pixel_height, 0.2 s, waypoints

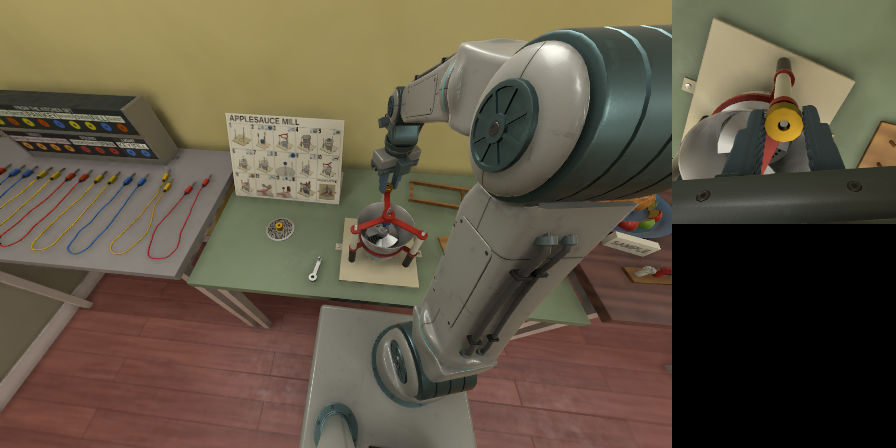R 148 451 459, 0 100 0, 92 0 39, 28. Base. Camera 652, 0 81 59, 100 0 0

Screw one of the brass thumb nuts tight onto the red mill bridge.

R387185201500560500486 B500500500
